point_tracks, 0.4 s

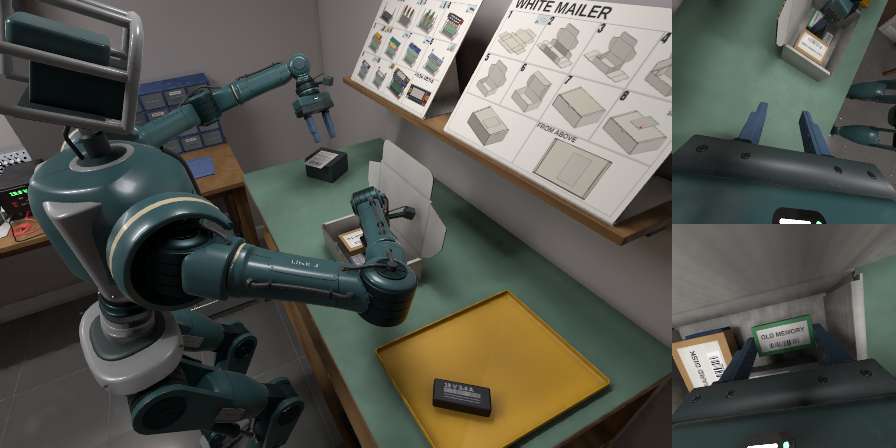R 136 94 964, 32 68 66, 40 53 -74, 77. L -34 -263 1112, 35 93 14, -77 37 -52, 45. Base. Camera 703, -8 -79 -61
0: (376.1, 228.3, 0.885)
1: (378.4, 248.4, 1.000)
2: (397.2, 271.2, 0.928)
10: (309.3, 95.9, 1.095)
11: (314.9, 137.7, 1.095)
12: (332.0, 132.4, 1.129)
base: (0.000, 0.000, 0.000)

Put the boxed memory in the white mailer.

0: (376.0, 233.2, 0.894)
1: (379.0, 253.4, 1.006)
2: (396.1, 274.3, 0.940)
10: (309.2, 95.9, 1.096)
11: (314.8, 137.7, 1.095)
12: (332.0, 132.4, 1.129)
